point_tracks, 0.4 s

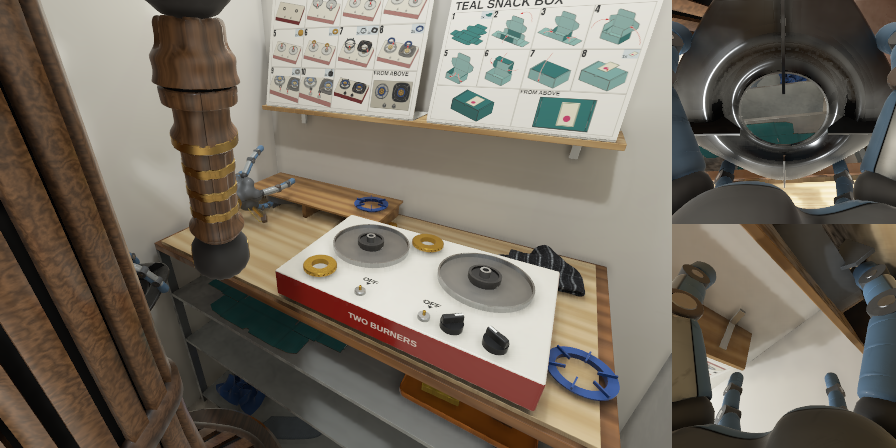R -260 -170 1243, 40 -52 75, -91 -18 37, 195, tips 0 -110 179, 110 0 179, 0 110 178, -110 0 179. L -557 185 852, 13 81 57, -99 14 2, 195, tips 0 126 167, 127 0 167, 0 -127 167, -127 0 167. Base. Camera 1362, -1 -88 -47
0: (244.7, 191.6, 1.153)
1: (289.7, 180.7, 1.204)
2: (240.7, 173.2, 1.283)
3: (0.000, -0.110, 0.179)
4: (0.110, 0.000, 0.179)
5: (0.000, 0.110, 0.178)
6: (-0.110, 0.000, 0.179)
10: (88.4, 260.9, 0.784)
11: (72.8, 302.3, 0.854)
12: (156.2, 290.4, 0.850)
13: (0.000, 0.126, 0.167)
14: (0.127, 0.000, 0.167)
15: (0.000, -0.127, 0.167)
16: (-0.127, 0.000, 0.167)
base: (0.000, 0.000, 0.000)

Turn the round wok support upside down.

0: (244.9, 193.3, 1.139)
1: (290.2, 182.1, 1.191)
2: (240.3, 174.6, 1.269)
3: (0.000, -0.110, 0.180)
4: (0.107, 0.000, 0.180)
6: (-0.109, 0.000, 0.178)
10: (88.3, 260.6, 0.783)
11: (72.7, 302.0, 0.854)
12: (156.2, 290.1, 0.850)
13: (-0.006, 0.085, 0.178)
14: (0.060, -0.001, 0.180)
15: (0.001, -0.063, 0.180)
16: (-0.064, -0.001, 0.179)
